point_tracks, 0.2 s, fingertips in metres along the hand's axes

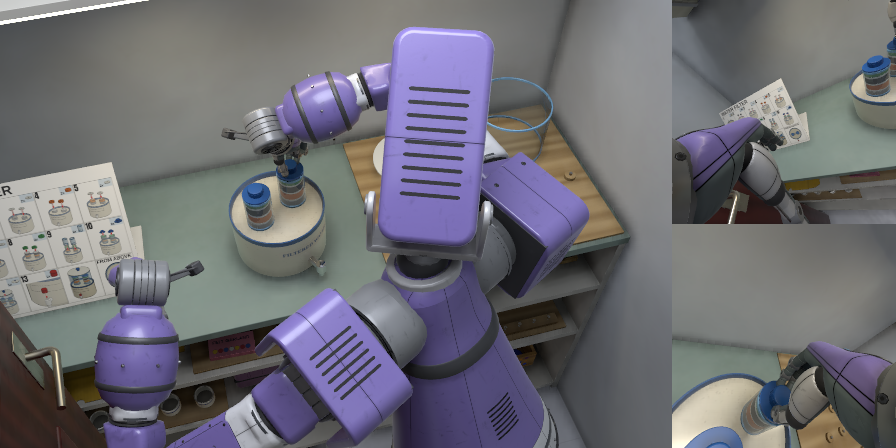R -100 -127 1482, 2 63 78, 37 -73 58, 25, tips 14 26 124, 23 66 125, 7 67 125, -10 42 56. L -326 136 1220, 2 63 78, 60 61 -51, 96, tips 15 13 123, 21 -106 124, 4 -106 125, -13 -107 122. Base. Camera 1307, -3 -63 -78
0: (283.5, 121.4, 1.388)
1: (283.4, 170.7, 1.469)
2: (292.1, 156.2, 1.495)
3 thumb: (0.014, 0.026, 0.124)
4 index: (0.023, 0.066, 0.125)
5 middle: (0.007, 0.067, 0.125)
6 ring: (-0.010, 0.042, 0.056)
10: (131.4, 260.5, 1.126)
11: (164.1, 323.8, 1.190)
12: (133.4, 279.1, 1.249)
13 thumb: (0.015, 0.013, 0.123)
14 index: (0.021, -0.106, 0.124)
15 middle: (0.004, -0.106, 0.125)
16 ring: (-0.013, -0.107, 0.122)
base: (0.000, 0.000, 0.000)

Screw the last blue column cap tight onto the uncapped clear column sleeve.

0: (283.6, 121.5, 1.388)
1: (282.9, 167.0, 1.475)
2: (293.7, 159.8, 1.488)
3 thumb: (0.016, 0.038, 0.122)
4 index: (0.023, 0.062, 0.124)
5 middle: (0.006, 0.062, 0.124)
10: (131.5, 260.6, 1.127)
11: (164.2, 323.8, 1.190)
12: (133.5, 279.2, 1.250)
